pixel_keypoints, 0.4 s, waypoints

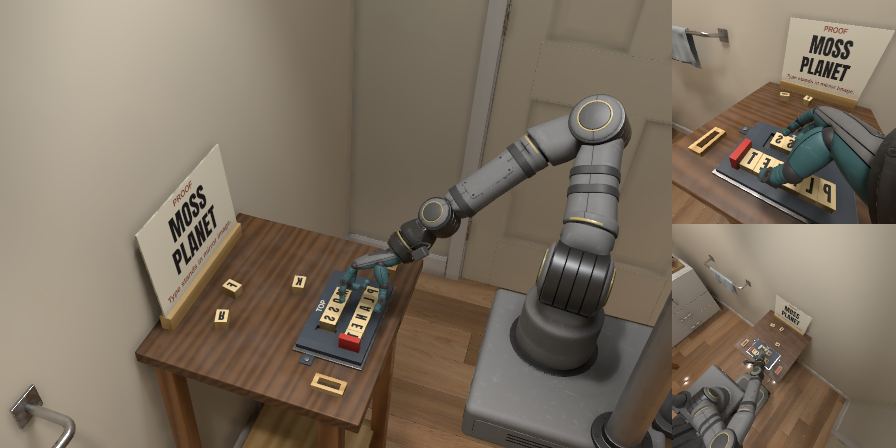R 45 146 1269, -22 97 10, -94 -24 24, 37, tips 13 5 104, 12 73 105, 6 37 62. Base. Camera 1021, 1 -75 -66

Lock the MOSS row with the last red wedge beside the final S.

R559446592561536592532525593t500499500i500501500m500500501 B500500500
